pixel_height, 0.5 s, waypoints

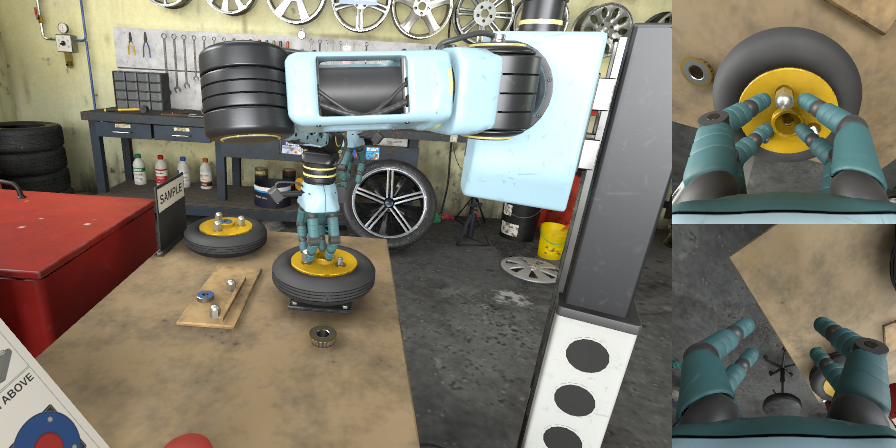R 36 256 1047, 0 100 0, -49 0 -87, 58, tips 18 -37 131, 19 37 131, -19 37 131, -19 -37 131. L -21 321 751, 0 100 0, -33 0 95, 25, tips 19 21 131, 19 -21 131, -19 -20 131, -19 21 131. Base. Camera 426, 2 34 94, 100 -5 0

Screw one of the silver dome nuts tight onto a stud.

R344179171500500500501t500499500i500500500m500500500r500499500 L306246105500351500500t500500500i500499500m500501500r500500500 B500500500
